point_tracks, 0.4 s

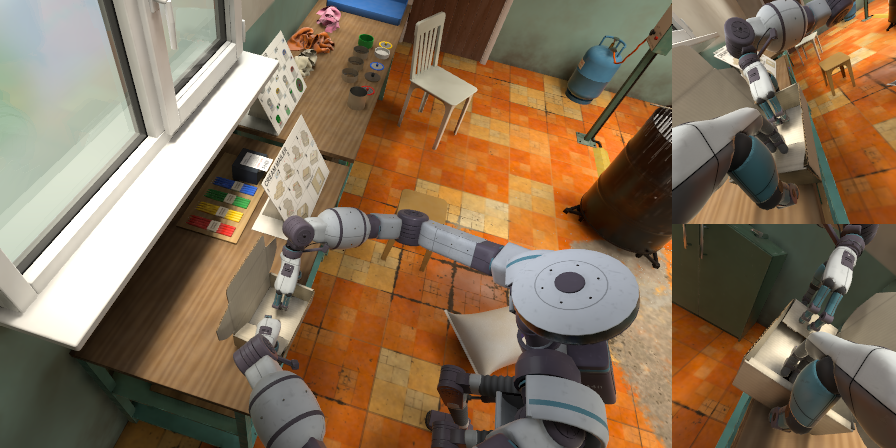R -164 247 1469, -12 60 79, -33 73 -60, 54, tips 22 20 153, 30 96 154, 6 92 154. L -200 372 1298, -13 62 78, -4 78 -63, 62, tips 22 -20 153, 30 -93 154, 6 -111 155. Base. Camera 1328, 13 -63 -77
0: (288.1, 277.7, 1.374)
1: (291.2, 286.5, 1.491)
2: (282.6, 304.4, 1.447)
3: (0.022, 0.020, 0.153)
4: (0.030, 0.096, 0.154)
5: (0.006, 0.092, 0.154)
10: (269.2, 329.5, 1.205)
11: (266.9, 359.8, 1.272)
12: (270.5, 333.8, 1.323)
13: (0.022, -0.020, 0.153)
14: (0.030, -0.093, 0.154)
15: (0.006, -0.111, 0.155)
base: (0.000, 0.000, 0.000)

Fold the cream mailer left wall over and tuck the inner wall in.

0: (287.5, 280.7, 1.385)
1: (290.3, 289.7, 1.500)
2: (283.6, 304.2, 1.466)
3: (0.022, 0.028, 0.152)
4: (0.030, 0.090, 0.154)
5: (0.006, 0.091, 0.154)
10: (261.6, 326.0, 1.214)
11: (257.8, 355.3, 1.283)
12: (265.9, 331.2, 1.333)
13: (0.022, -0.025, 0.153)
14: (0.030, -0.096, 0.154)
15: (0.006, -0.111, 0.154)
